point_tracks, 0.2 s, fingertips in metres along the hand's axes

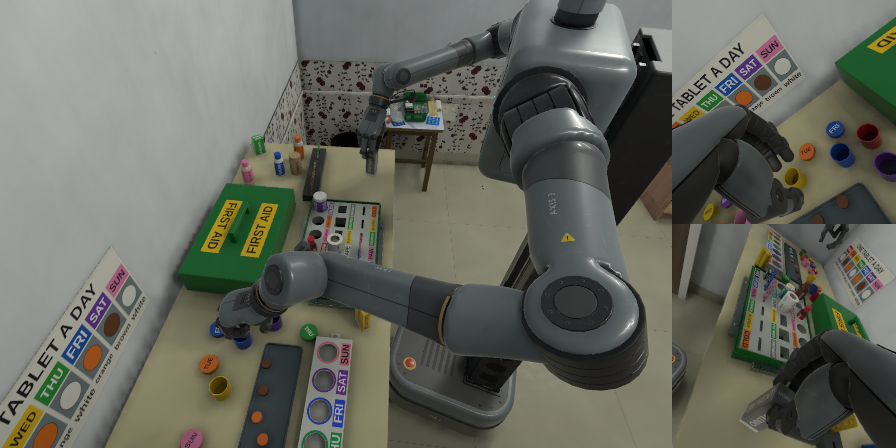R 115 -222 1160, 3 68 73, -50 64 -58, 20, tips 17 29 123, 25 65 124, 6 65 124, -13 42 57. L -159 192 703, 3 69 73, 100 5 -8, 29, tips 17 -24 124, 26 -70 125, 6 -69 125, -13 -40 66. Base. Camera 833, -2 -69 -73
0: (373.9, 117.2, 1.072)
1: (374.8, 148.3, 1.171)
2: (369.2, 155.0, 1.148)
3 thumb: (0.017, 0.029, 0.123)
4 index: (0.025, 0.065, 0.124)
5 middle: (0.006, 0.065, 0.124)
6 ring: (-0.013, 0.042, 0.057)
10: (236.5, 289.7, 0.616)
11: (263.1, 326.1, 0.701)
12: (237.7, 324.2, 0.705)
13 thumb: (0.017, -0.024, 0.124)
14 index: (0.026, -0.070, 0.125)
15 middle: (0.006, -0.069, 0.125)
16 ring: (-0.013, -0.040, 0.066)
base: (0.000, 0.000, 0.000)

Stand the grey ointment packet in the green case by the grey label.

0: (369.7, 119.8, 1.057)
1: (370.4, 152.5, 1.151)
2: (365.7, 156.4, 1.138)
3 thumb: (0.018, 0.037, 0.121)
4 index: (0.025, 0.060, 0.123)
5 middle: (0.006, 0.060, 0.122)
10: (236.3, 289.8, 0.616)
11: (263.0, 326.1, 0.701)
12: (237.6, 324.2, 0.705)
